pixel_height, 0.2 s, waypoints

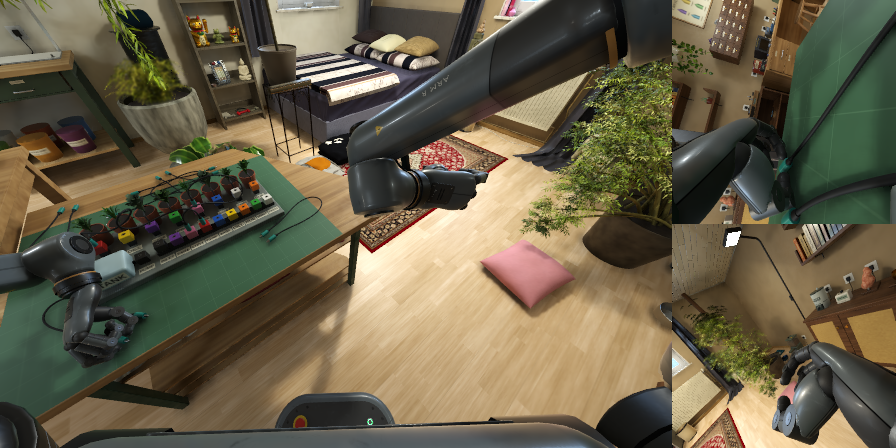R 233 262 378, 41 35 84, 90 1 -44, 5, tips 17 31 107, 25 62 109, 6 44 75, -13 40 66. L -446 523 140, 59 80 -9, -6 15 99, 7, tips 17 -30 107, 26 -64 108, 6 -43 75, -13 -40 67. Base. Head -1 47. Camera 526, 0 74 68, 100 0 0

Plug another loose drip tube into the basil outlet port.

R451172264500500500499t499500500i500500500m500500500r500500500 L129340000500500500499t501500500i500503500m500500499r500500500 B500500500
